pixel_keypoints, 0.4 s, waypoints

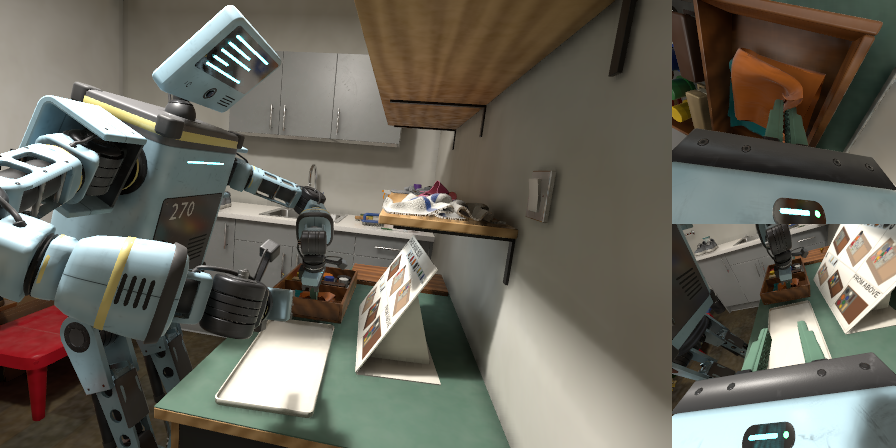R -120 140 682, 7 16 98, 99 9 -8, 38. L -68 234 1154, -2 87 49, -20 48 -85, 5. Base. Camera 1259, 9 -98 -15

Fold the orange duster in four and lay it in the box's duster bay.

R417615500 L477562498476615491480601506 B500500500
